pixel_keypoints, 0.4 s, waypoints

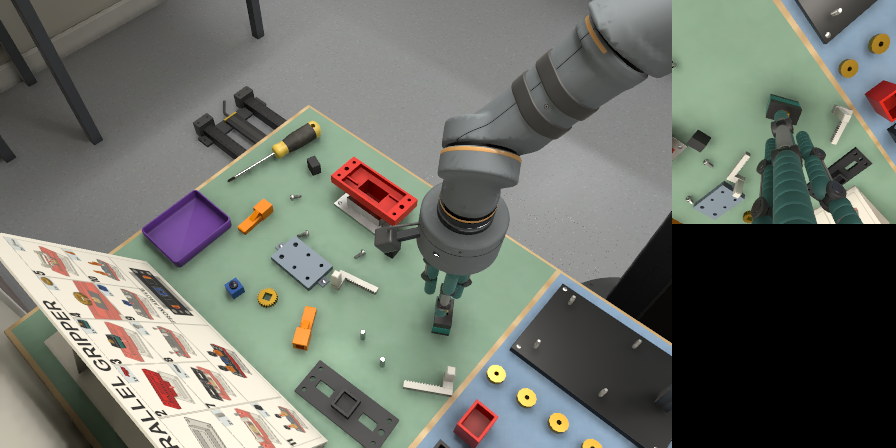R 151 100 808, 3 57 82, 75 53 -40, 28. Base. Camera 809, -3 -57 -82

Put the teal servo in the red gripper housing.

R622545491596599492624628492
